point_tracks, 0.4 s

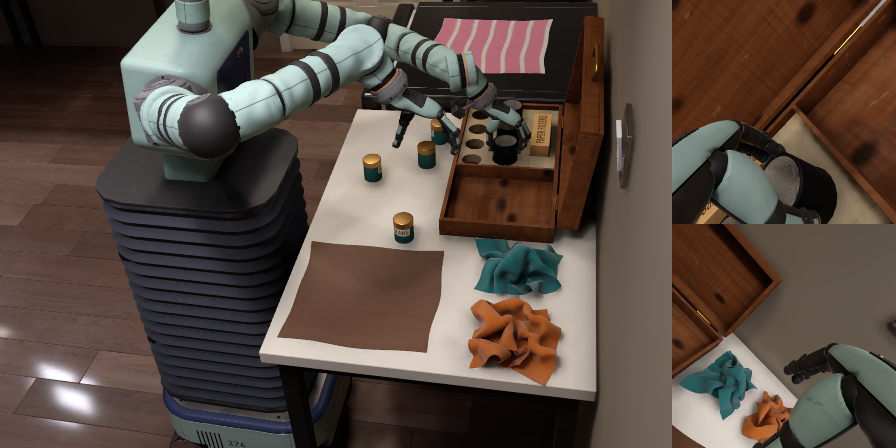R 153 -136 1412, 10 77 63, 97 8 -25, 81, tips 13 -10 103, 18 89 104, 3 90 105. L 370 -167 1795, 10 77 63, -97 -7 24, 44, tips 13 -9 105, 18 -65 105, 4 -66 105. Base. Camera 1087, -10 -77 -62
0: (422.1, 81.5, 1.337)
1: (395.4, 141.8, 1.424)
2: (453.8, 145.0, 1.399)
3: (0.013, -0.010, 0.103)
4: (0.018, 0.089, 0.104)
5: (0.003, 0.090, 0.105)
10: (506.8, 98.3, 1.720)
11: (490.2, 145.5, 1.802)
12: (520.3, 146.8, 1.787)
13: (0.013, -0.009, 0.105)
14: (0.018, -0.065, 0.105)
15: (0.004, -0.066, 0.105)
base: (0.000, 0.000, 0.000)

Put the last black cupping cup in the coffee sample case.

0: (422.0, 81.4, 1.337)
1: (395.3, 141.8, 1.424)
2: (453.8, 145.0, 1.399)
10: (506.4, 102.2, 1.725)
11: (493.3, 149.3, 1.807)
12: (516.4, 150.3, 1.795)
13: (0.014, -0.027, 0.103)
14: (0.018, -0.054, 0.103)
15: (0.003, -0.060, 0.104)
